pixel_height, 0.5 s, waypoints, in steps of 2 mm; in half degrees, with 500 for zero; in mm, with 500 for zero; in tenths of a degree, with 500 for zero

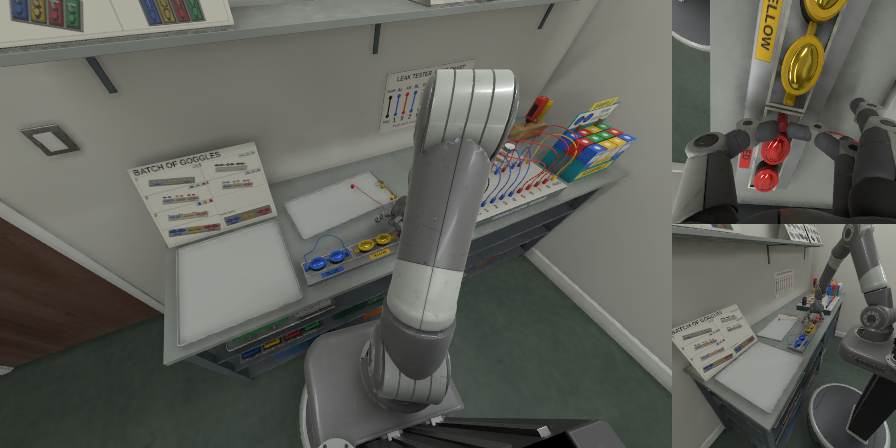R 244 729 544, -4 100 6, -58 -7 81, 8, tips 0 -18 157, 30 95 176, 0 13 159, -30 95 176. Base. Camera 1593, 0 78 62, 100 0 0

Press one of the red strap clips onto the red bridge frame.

R400230435499500500492t500508497i500500499m500487495r500500501 B500500500
